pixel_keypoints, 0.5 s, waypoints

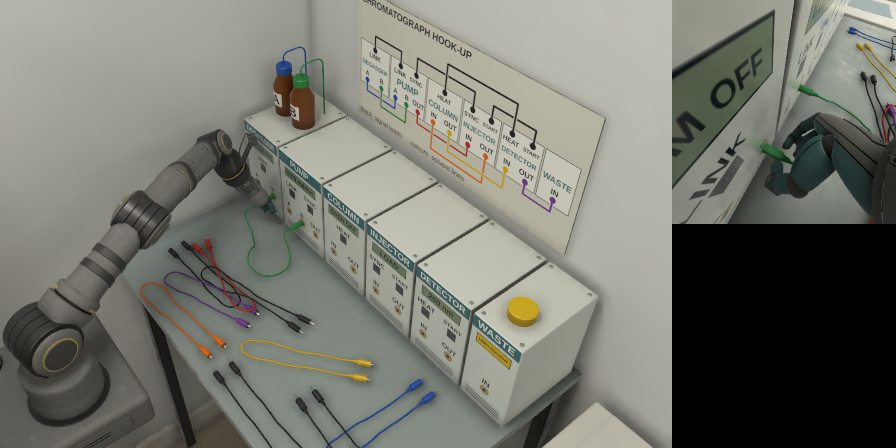R -169 -55 1681, 14 21 97, 57 78 -25, 11, tips 14 22 91, 15 55 91, 5 37 56. Base. Camera 1163, -1 -73 -68

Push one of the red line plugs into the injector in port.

R415446495423456496432474495t500499500i500502500m500500506 B500500500
